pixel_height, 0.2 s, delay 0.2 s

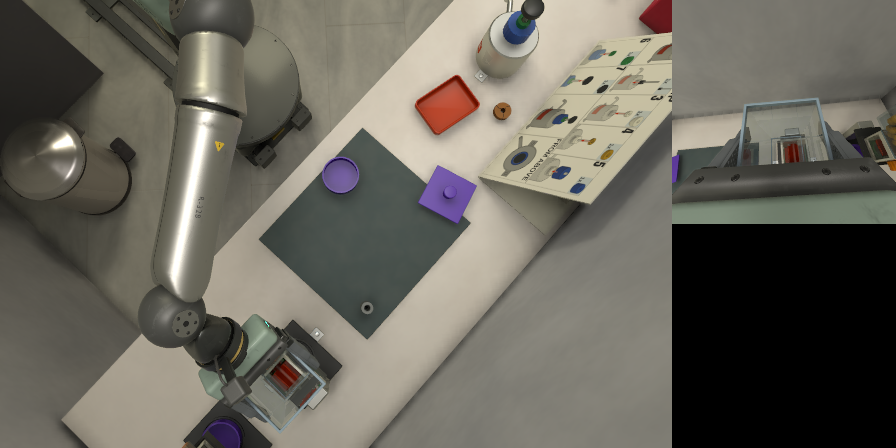R -77 761 -150, 54 67 -50, -69 1 -73, 92. Camera 1072, -1 99 11, 100 1 0

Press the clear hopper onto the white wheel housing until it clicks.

R281394299499498500485
